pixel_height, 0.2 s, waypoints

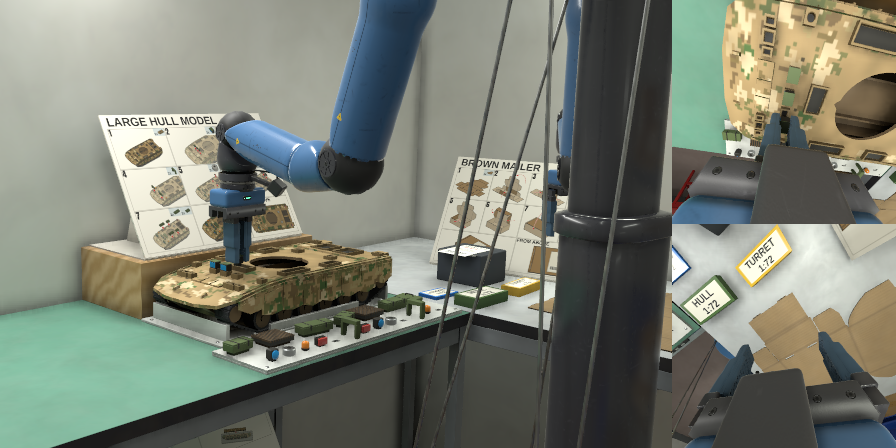R 493 291 1764, 0 100 0, 91 0 41, 94. L -171 317 1532, 0 100 0, 67 0 75, 14. Base. Camera 444, 0 16 99, 100 -3 0

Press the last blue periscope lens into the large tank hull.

R568228153 L236256124500501500486 B500500500
